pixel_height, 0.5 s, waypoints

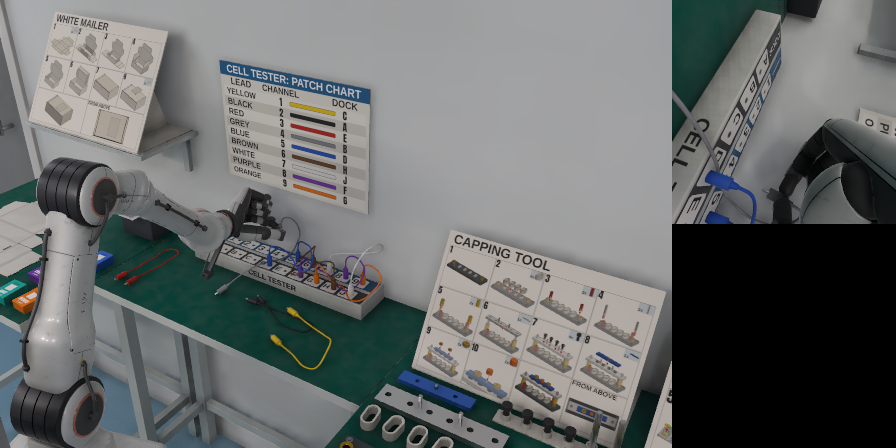R -143 858 1510, 84 39 38, -40 -2 92, 0, tips 25 52 154, 26 78 157, 9 64 89, -14 61 79, -31 60 72. Base. Camera 983, 0 49 87, 100 1 0

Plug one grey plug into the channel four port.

R283236098497500500501t500508497i502492496r500500500l501500500 B500500500
